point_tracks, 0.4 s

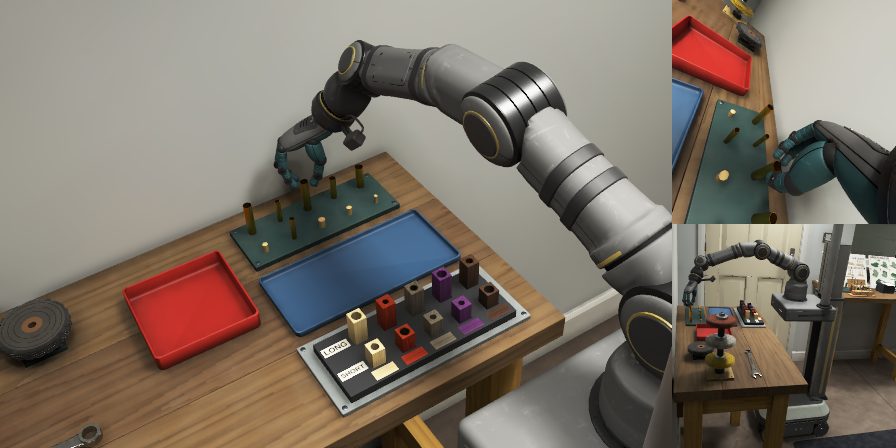R -49 -68 1259, 8 74 67, -98 -5 18, 17, tips 13 24 104, 20 54 105, 5 54 105. Base. Camera 1673, -8 -74 -67
0: (293.7, 112.7, 1.180)
1: (314.8, 178.9, 1.256)
2: (290.9, 177.9, 1.263)
3: (0.013, 0.024, 0.104)
4: (0.020, 0.054, 0.105)
5: (0.005, 0.054, 0.105)
base: (0.000, 0.000, 0.000)

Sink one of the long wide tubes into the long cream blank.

0: (293.6, 114.3, 1.181)
1: (310.3, 180.1, 1.259)
2: (295.2, 179.5, 1.263)
3: (0.013, 0.031, 0.104)
4: (0.020, 0.045, 0.106)
5: (0.005, 0.046, 0.105)
